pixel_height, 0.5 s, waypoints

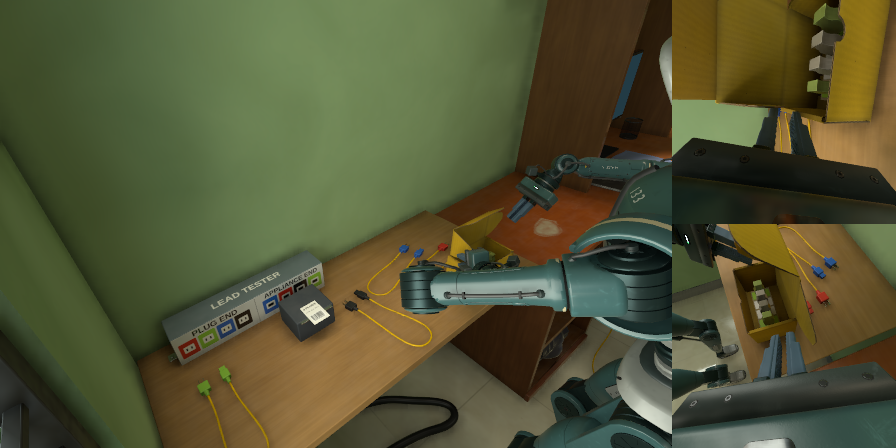R 506 657 986, -67 72 -18, -40 -15 91, 8. L 312 709 852, -15 38 91, 7 92 -38, 18. Base. Camera 814, -5 54 84, 100 9 0

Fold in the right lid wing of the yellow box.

R498199177515459506549 L461261097497499501502 B500499500
